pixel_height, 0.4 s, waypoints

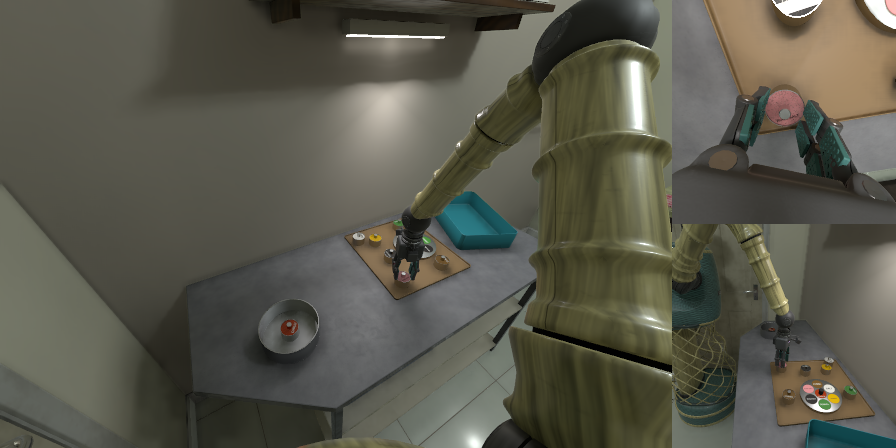R 243 652 619, 0 100 0, 100 0 -4, 46. Base. Camera 719, 0 58 81, 100 0 0

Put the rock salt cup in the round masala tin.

R403271064501500499460 B501500500
